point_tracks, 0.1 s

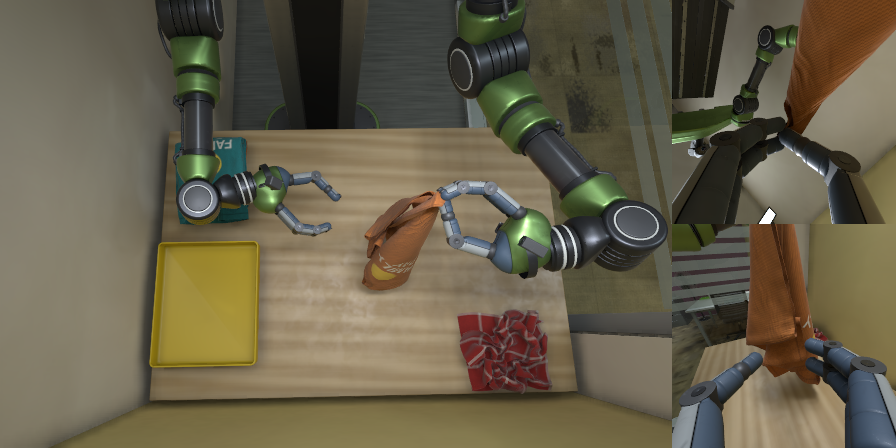R -16 -25 812, 92 35 16, -31 92 -23, 46, tips 0 -32 146, 12 31 147, -12 31 147. L 147 -32 567, -87 -49 2, -49 87 12, 0, tips 0 3 141, 12 -7 145, -12 -5 144. Base. Camera 1093, 1 -22 -97
0: (266.9, 187.1, 0.793)
1: (331.8, 194.4, 0.820)
2: (320.9, 226.0, 0.805)
3: (0.000, -0.032, 0.146)
4: (0.012, 0.031, 0.147)
5: (-0.012, 0.031, 0.147)
10: (524.0, 243.1, 0.565)
11: (441.2, 205.2, 0.568)
12: (448.9, 192.2, 0.566)
13: (0.000, 0.003, 0.141)
14: (0.012, -0.007, 0.145)
15: (-0.012, -0.005, 0.144)
base: (0.000, 0.000, 0.000)

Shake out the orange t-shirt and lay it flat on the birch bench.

0: (268.3, 186.2, 0.791)
1: (333.4, 192.2, 0.819)
2: (322.8, 224.7, 0.804)
5: (-0.012, 0.032, 0.147)
10: (521.4, 246.5, 0.565)
11: (441.4, 203.0, 0.568)
12: (450.0, 190.4, 0.566)
13: (0.000, -0.009, 0.135)
14: (0.012, 0.007, 0.138)
15: (-0.012, 0.005, 0.139)
